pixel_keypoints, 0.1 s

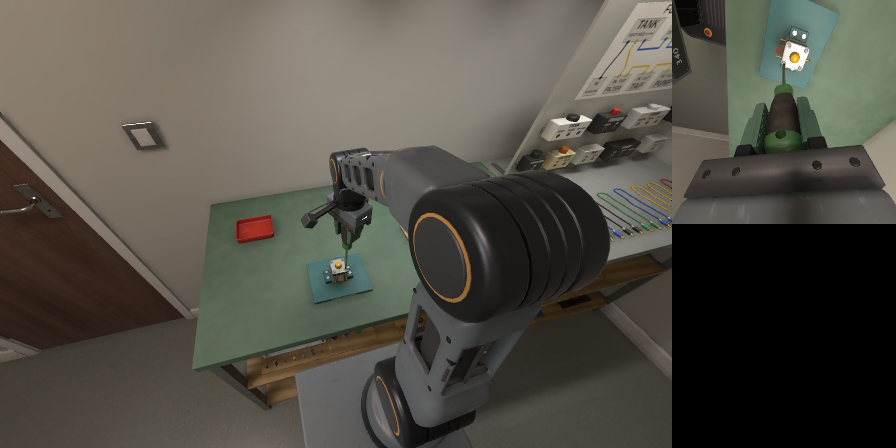R 29 20 634, 0 68 73, -66 -55 51, 31. Base. Head -15 47. Camera 714, 0 -68 -73

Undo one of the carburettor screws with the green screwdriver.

R512454496514519495508501498
